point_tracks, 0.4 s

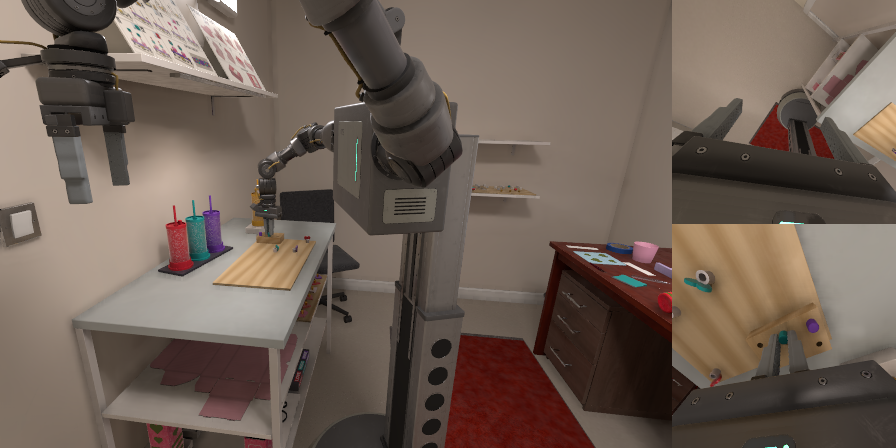R -301 36 1517, -2 96 28, -94 -11 32, 12. L -301 -52 433, -2 96 28, -22 -28 93, 110. Base. Camera 1380, 2 -96 -28
0: (267.3, 205.1, 1.483)
1: (271.5, 231.4, 1.512)
2: (265.2, 230.6, 1.522)
10: (83.4, 82.8, 0.399)
11: (120.5, 175.5, 0.494)
12: (76.3, 193.0, 0.373)
base: (0.000, 0.000, 0.000)

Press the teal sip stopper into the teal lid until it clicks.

0: (263.2, 192.4, 1.450)
1: (266.5, 219.4, 1.481)
2: (262.4, 218.9, 1.487)
10: (83.6, 82.7, 0.399)
11: (120.6, 175.4, 0.494)
12: (76.5, 192.9, 0.373)
